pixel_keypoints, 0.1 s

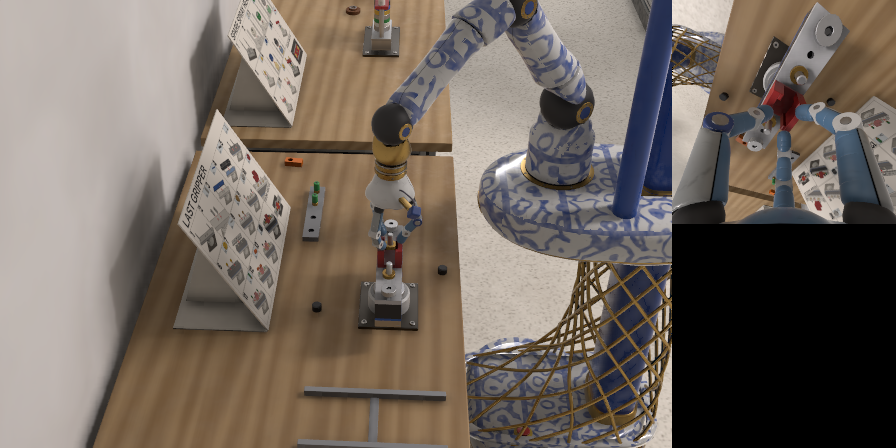R 102 25 1823, 1 80 60, -100 -3 5, 31, tips 0 -23 146, 20 12 146, -21 12 145. Base. Camera 2142, -2 -80 -60

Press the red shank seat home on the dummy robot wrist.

R553444501565521501536520501t500498501i501501501m499500501 B500500500
